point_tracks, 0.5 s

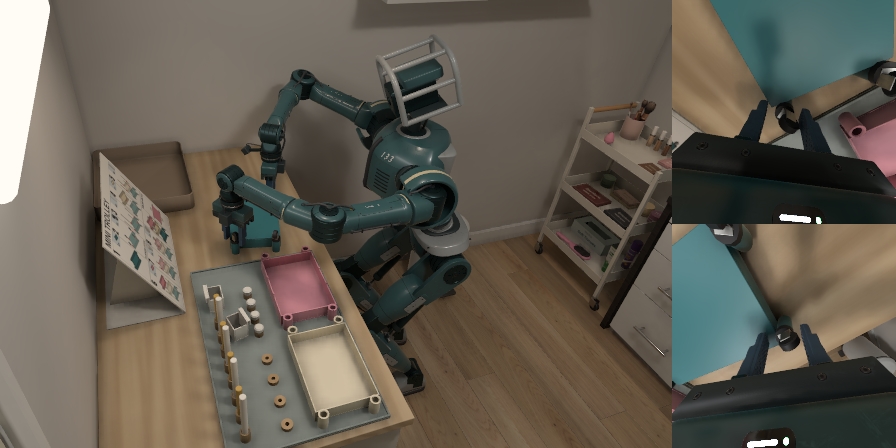R -216 -113 1741, -7 79 61, 6 -61 79, 45. L -297 41 1538, -7 78 62, 87 35 -34, 45. Base. Camera 1049, 7 -79 -61
0: (269.9, 157.6, 1.668)
1: (268.4, 194.5, 1.715)
2: (271.5, 183.5, 1.767)
10: (231.6, 204.0, 1.464)
11: (242.6, 241.0, 1.527)
12: (224.8, 233.1, 1.549)
base: (0.000, 0.000, 0.000)

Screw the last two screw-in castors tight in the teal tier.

0: (270.0, 157.5, 1.668)
1: (278.3, 192.0, 1.730)
2: (261.7, 185.8, 1.751)
10: (231.6, 204.1, 1.463)
11: (243.5, 233.5, 1.553)
12: (223.5, 240.7, 1.522)
